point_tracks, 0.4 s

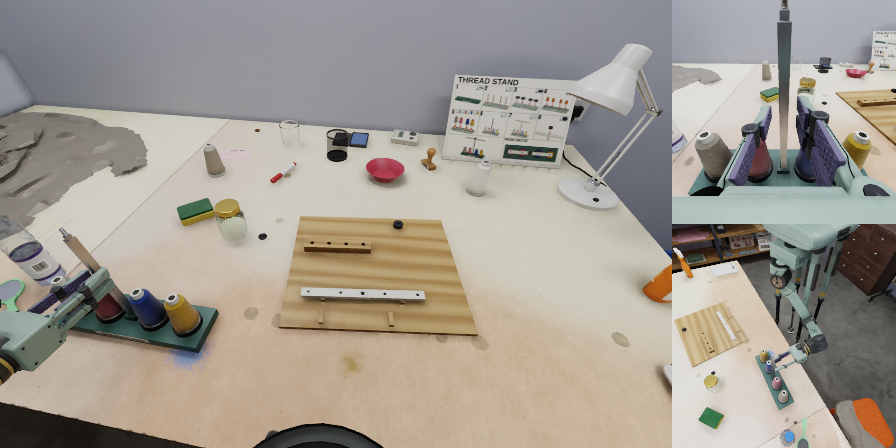R -434 102 525, 17 -53 83, 98 12 -13, 32. Base. Camera 1347, 0 -74 -67
0: (17.1, 338.5, 0.426)
1: (76.5, 278.6, 0.529)
2: (102.2, 282.8, 0.522)
base: (0.000, 0.000, 0.000)

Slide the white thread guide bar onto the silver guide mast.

0: (-9.4, 352.1, 0.397)
1: (58.9, 286.0, 0.500)
2: (85.8, 290.5, 0.493)
